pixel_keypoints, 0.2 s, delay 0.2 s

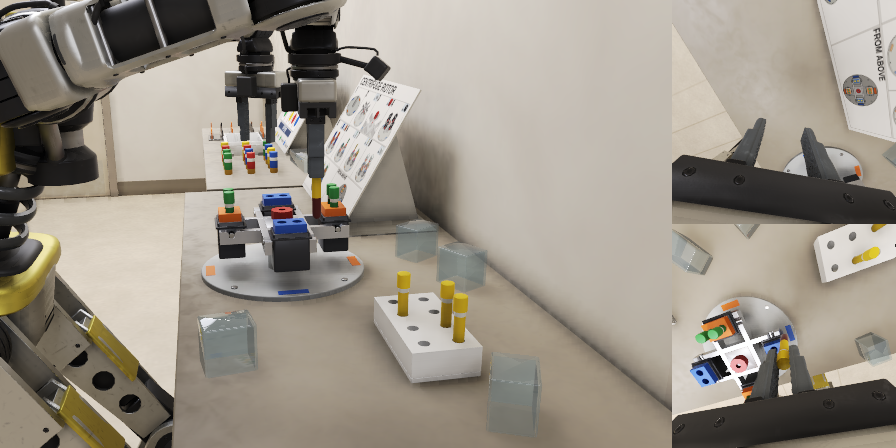R -28 -78 917, 0 96 28, 10 27 -96, 14. L -151 -171 1292, 0 96 28, 91 11 -39, 46. Base. Camera 367, 0 -96 -28

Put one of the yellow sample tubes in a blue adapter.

R457283525458410517460415533 L419272500 B500500500
